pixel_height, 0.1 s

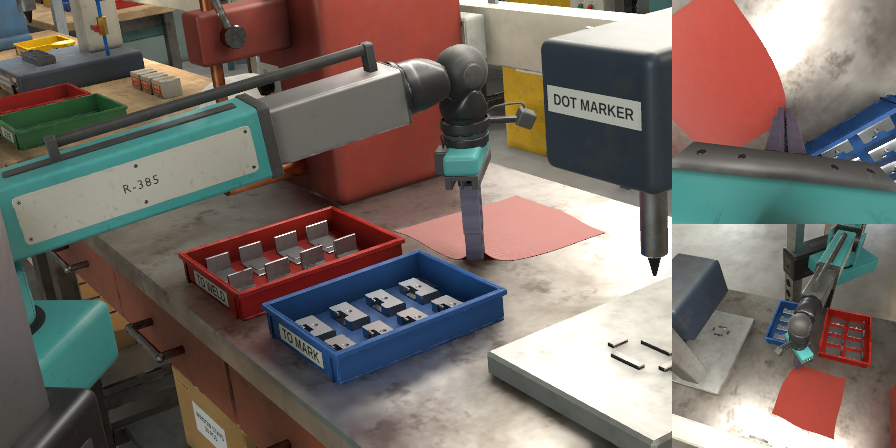R 135 576 1404, 0 100 3, -27 3 -96, 2. Camera 601, -4 34 94, 99 12 0

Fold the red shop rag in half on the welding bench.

R474236042498484500502
